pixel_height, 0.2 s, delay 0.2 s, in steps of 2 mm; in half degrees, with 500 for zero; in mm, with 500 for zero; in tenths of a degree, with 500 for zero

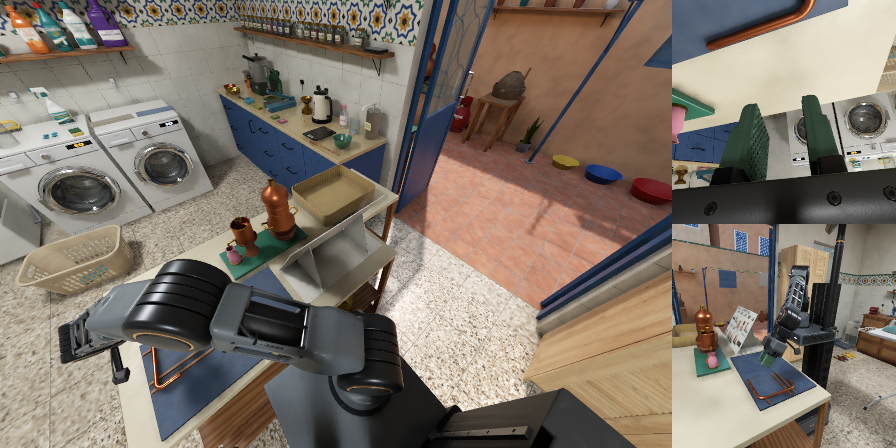R -536 635 225, -25 87 42, -85 1 -53, 30. Base. Camera 1613, 0 72 70, 100 0 0

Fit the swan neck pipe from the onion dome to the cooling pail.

R137327488501495500500 B500500500
